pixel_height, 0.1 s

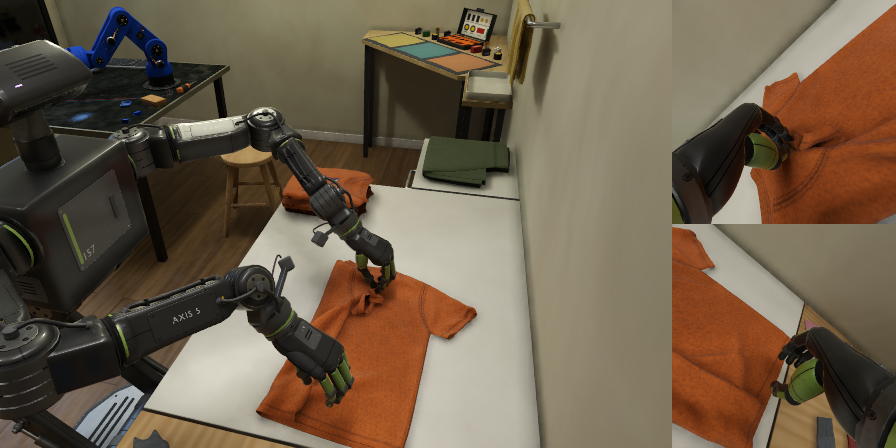R -37 683 537, 0 100 -1, 95 0 -30, 35, tips 15 22 124, 21 72 125, 4 72 125, -13 73 122, -28 75 109. L 75 742 849, 5 100 -3, -94 6 35, 0, tips 16 -45 122, 21 -58 126, 4 -55 124, -13 -51 122, -27 -53 109. Base. Camera 776, -1 56 83, 100 2 0

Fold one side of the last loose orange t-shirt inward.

R321381094500500500501t500500500i500499500m500500500r500499500l500499500 L374284035t500497499i499506498m500499500r500495500l499496500 B500500500
